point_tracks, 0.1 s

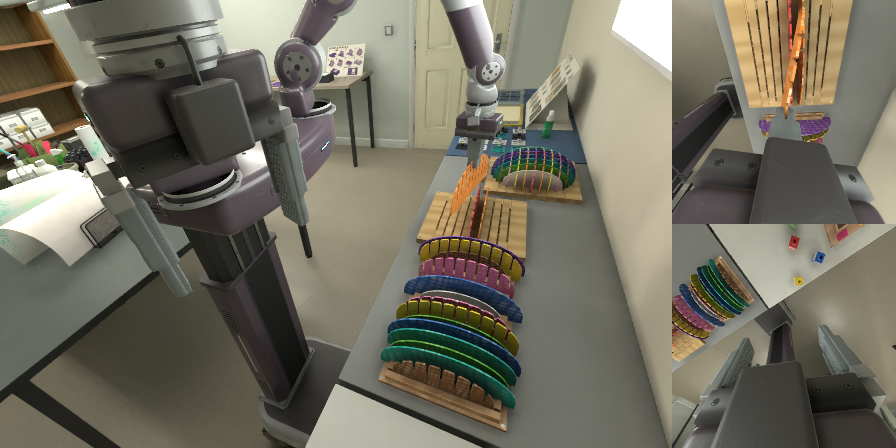R -75 10 241, 13 80 58, -74 47 -48, 94. L 361 -163 807, 14 80 58, 76 29 -59, 2. Base. Camera 613, -13 -81 -58
0: (171.4, 68.1, 0.171)
1: (297.0, 204.2, 0.268)
2: (165.4, 276.4, 0.213)
10: (478.6, 114.8, 0.738)
11: (477.2, 161.6, 0.801)
12: (468.6, 160.2, 0.814)
base: (0.000, 0.000, 0.000)

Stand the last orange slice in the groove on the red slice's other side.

0: (172.4, 67.8, 0.172)
1: (297.4, 204.0, 0.269)
2: (166.0, 276.0, 0.214)
10: (476.9, 122.2, 0.787)
11: (475.4, 165.2, 0.852)
12: (467.6, 164.5, 0.862)
